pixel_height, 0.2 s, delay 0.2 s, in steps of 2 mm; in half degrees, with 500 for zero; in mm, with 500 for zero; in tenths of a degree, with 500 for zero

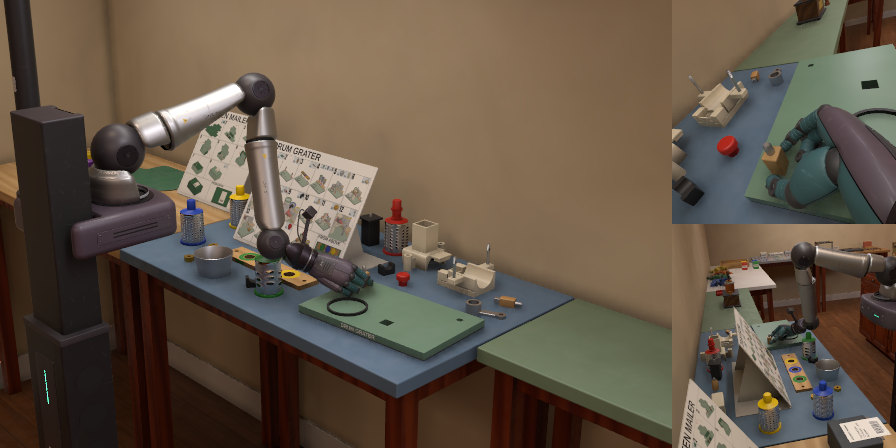R 60 838 2035, 58 59 57, 71 -1 -71, 19, tips 15 23 124, 15 71 125, 7 43 73, -10 41 66, -21 39 63. Base. Camera 1759, 0 32 95, 100 0 0

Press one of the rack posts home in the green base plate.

R352274471501500500499t500499500i500499500m500500500r500500500l500500499 B500500500
